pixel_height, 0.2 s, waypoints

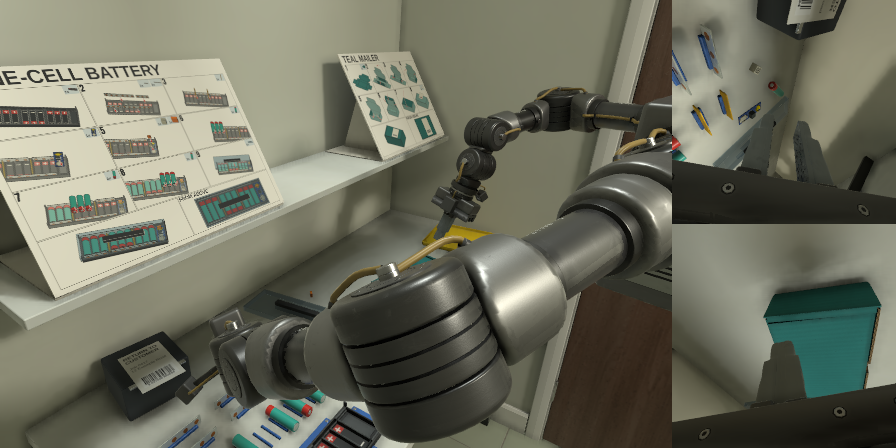R 277 477 1035, -35 94 -1, 65 24 -72, 0. L -178 477 597, -31 52 80, -40 -83 39, 22. Base. Camera 613, 0 39 92, 100 0 0

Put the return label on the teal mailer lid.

R438235135500500500501 L195355134504497508500 B500500500
